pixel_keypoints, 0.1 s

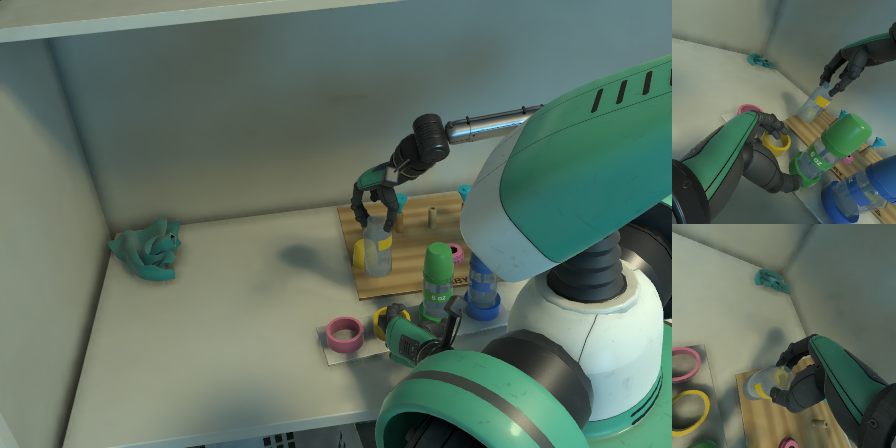R 75 -4 1240, 7 82 57, -82 -28 50, 30, tips 15 22 124, 24 67 125, 7 69 125, -10 43 56, -22 42 51. L 148 164 1150, 38 -14 92, 92 17 -35, 66, tips 15 -6 125, 24 -87 125, 7 -88 125, -10 -40 65, -22 -39 59. Base. Camera 883, -6 -82 -57

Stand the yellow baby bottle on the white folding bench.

R509424500520510503503502497t501517496i499492498m500491497r500500500l500500500 L564669500609648499559630501t500500500i500500500m500499501r500500500l501500500 B500500500
